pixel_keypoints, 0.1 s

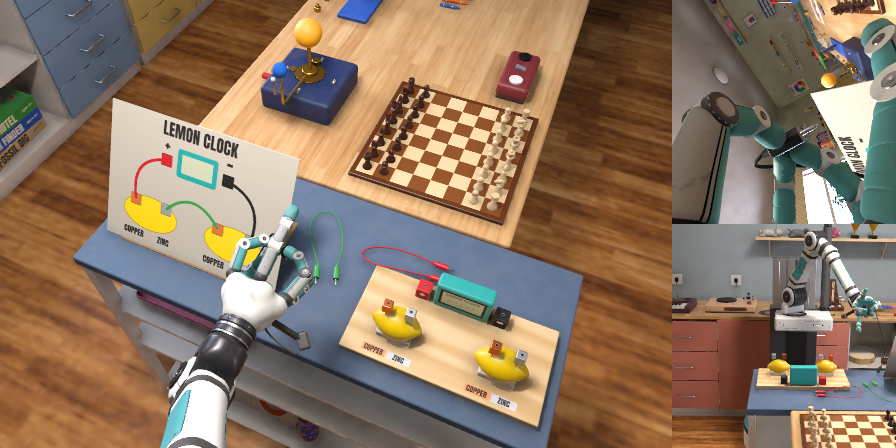R -81 34 886, 38 -74 56, -92 -24 31, 9, tips 0 -12 131, 89 -28 145, 7 11 132, -7 10 132, -89 -29 145. Base. Camera 1008, 0 -61 -79

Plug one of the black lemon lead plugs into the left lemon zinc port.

R434638492472544496460539492t500513490i500499500m492489490r508489490l500500500 B500500500
